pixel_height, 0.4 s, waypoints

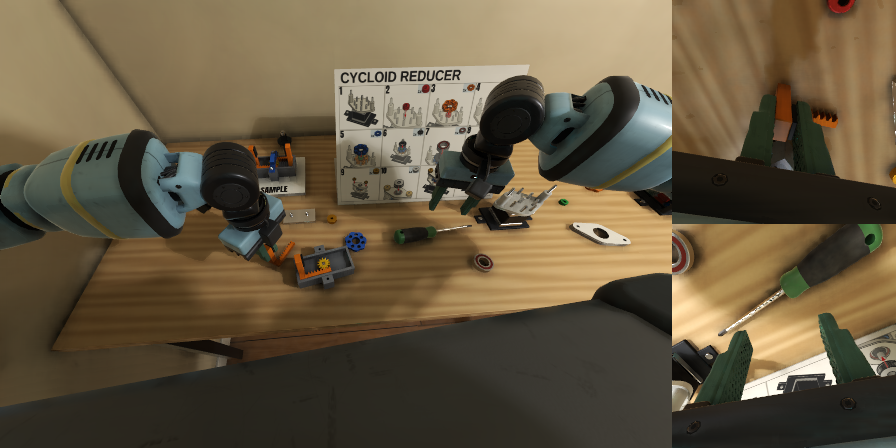R 244 376 307, 0 100 0, -98 0 19, 56. L -143 422 222, 0 100 -1, 46 1 89, 15. Base. Camera 466, 0 82 57, 100 0 0

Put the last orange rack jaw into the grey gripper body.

L267247060500493501485 B500500500
